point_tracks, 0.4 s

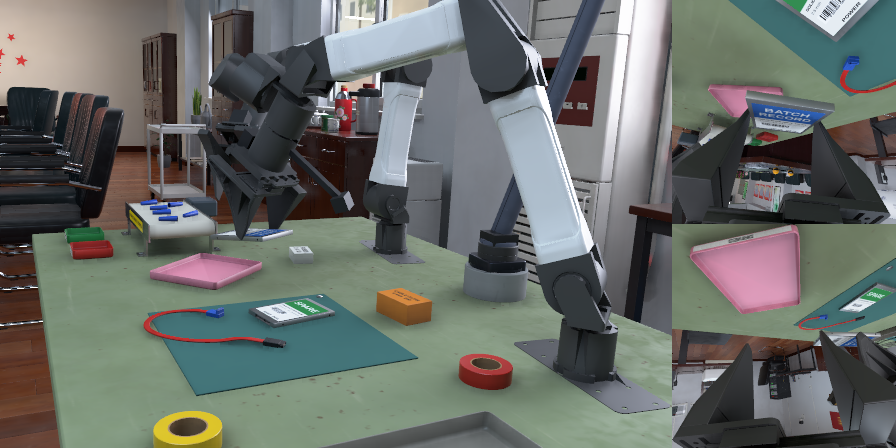R -166 -49 1118, -27 86 -43, 93 12 -35, 75. L -112 7 953, -47 77 44, -57 11 -81, 69. Camera 309, 4 -98 -19
0: (260.4, 138.3, 1.170)
1: (214.0, 191.8, 1.134)
2: (262.8, 197.5, 1.101)
10: (294.4, 160.9, 0.901)
11: (237.1, 231.2, 0.917)
12: (277.7, 224.0, 0.989)

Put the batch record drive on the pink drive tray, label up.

0: (263.2, 131.8, 1.248)
1: (216.0, 180.1, 1.229)
2: (253.3, 185.3, 1.175)
10: (268.5, 165.3, 0.981)
11: (213.9, 227.0, 0.994)
12: (245.0, 221.5, 1.063)
